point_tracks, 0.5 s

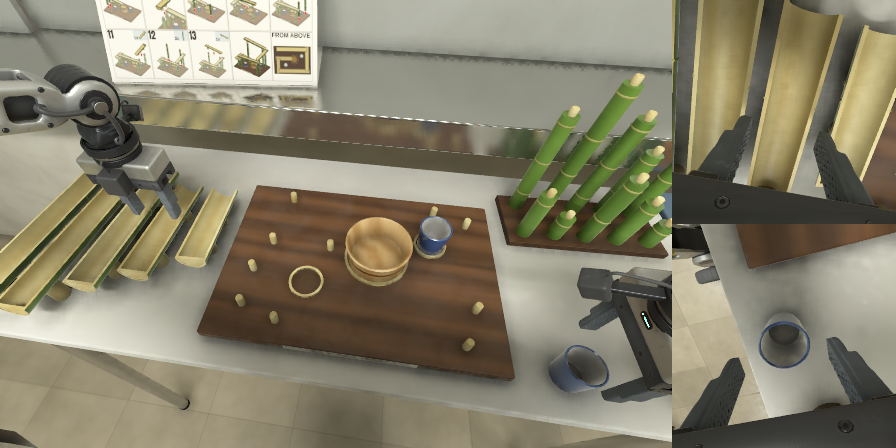R 332 164 408, 0 62 78, 14 -78 61, 76. L -310 -26 565, 0 62 78, 99 11 -9, 58. Base. Head 8 52. Camera 512, 0 -62 -78
0: (683.1, 317.3, 0.314)
1: (617.7, 398.3, 0.378)
2: (589.8, 318.6, 0.438)
10: (118.8, 152.4, 0.472)
11: (176.0, 210.0, 0.562)
12: (133.3, 205.2, 0.569)
base: (0.000, 0.000, 0.000)
head: (0.136, 0.899)

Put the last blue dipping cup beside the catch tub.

0: (663.2, 326.5, 0.333)
1: (604.8, 402.3, 0.398)
2: (579.7, 325.5, 0.457)
10: (118.8, 152.4, 0.471)
11: (176.0, 210.1, 0.562)
12: (133.2, 205.1, 0.569)
head: (0.134, 0.898)
